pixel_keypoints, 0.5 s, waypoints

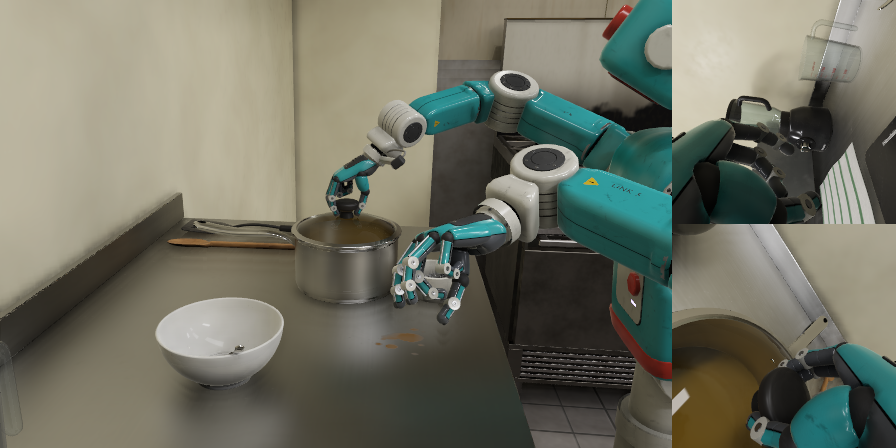R 17 -22 924, -6 97 25, -100 -4 -6, 21, tips 12 15 81, 15 47 83, 4 44 83, -6 28 37, -14 28 34. L 75 69 478, -29 92 -27, 90 36 25, 14, tips 10 -14 82, 14 -53 82, 4 -23 65, -8 -53 80, -12 -22 41. Camera 396, 0 -95 -31

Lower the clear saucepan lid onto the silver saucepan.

R514367501534480502484477499t499477500i500516500m498522500r500499504l500499503 L622430500604630499573613501t500500500i500500500m500500501l500500500
